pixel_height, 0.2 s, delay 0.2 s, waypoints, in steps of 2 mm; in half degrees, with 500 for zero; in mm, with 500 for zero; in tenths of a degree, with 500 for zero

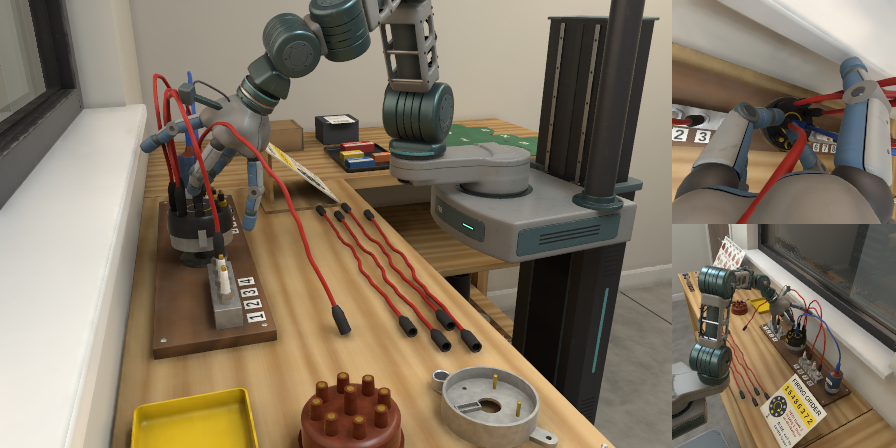R -219 261 863, -60 79 10, 20 3 98, 9, tips 0 -12 156, 98 0 155, 0 16 157, -98 0 155. Base. Camera 1283, -1 36 93, 100 2 0

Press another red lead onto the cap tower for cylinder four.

R199186509500500499491t500519488i500500500m500469479r500500500 B500500501
